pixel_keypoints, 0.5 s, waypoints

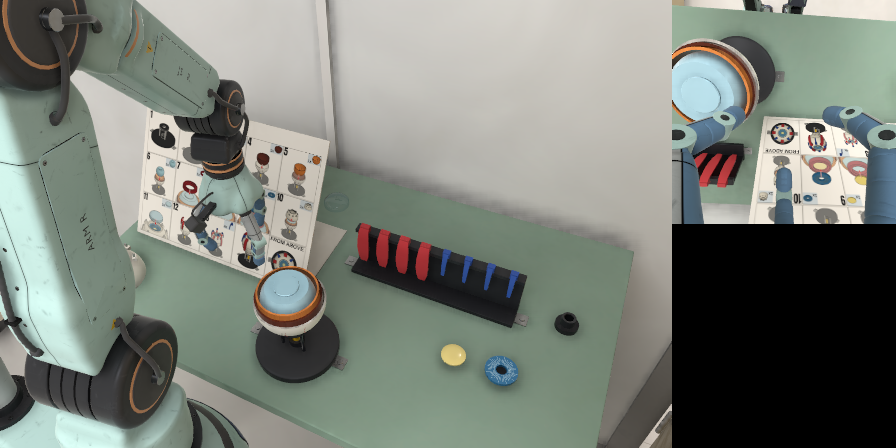R -152 25 907, 6 72 70, -59 -54 60, 84, tips 0 -50 146, 43 25 147, -43 25 147. Base. Camera 1646, -6 -72 -70

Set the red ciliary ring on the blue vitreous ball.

R393437501424550499391495502t500500500i500500500m500500500 B518573523
